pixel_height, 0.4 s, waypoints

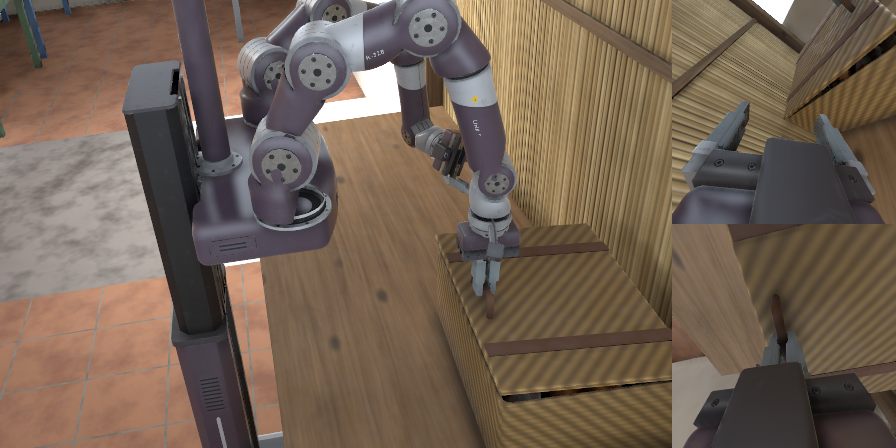R 201 775 968, -3 100 -1, 99 3 10, 12. L 258 747 1324, 53 6 -84, -35 92 -16, 94. Base. Camera 1011, -4 54 84, 100 8 0

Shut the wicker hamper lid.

R480291222501503503489 L481170264500500500500 B500500500
